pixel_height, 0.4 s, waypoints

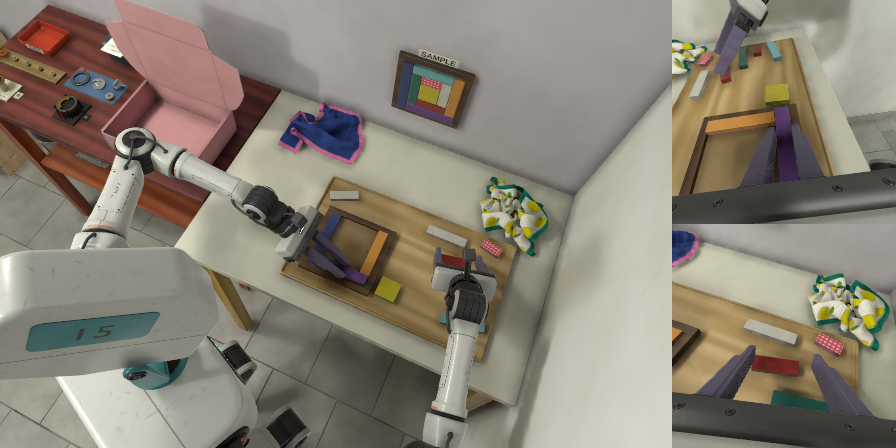R 303 1081 476, 16 69 71, 98 0 -22, 88. L 19 1082 451, 70 64 -33, -43 0 -90, 24. Base. Camera 1131, 0 89 47, 100 0 0

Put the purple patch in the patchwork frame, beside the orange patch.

R452257036500500500499 L341267042500499501494 B500500500
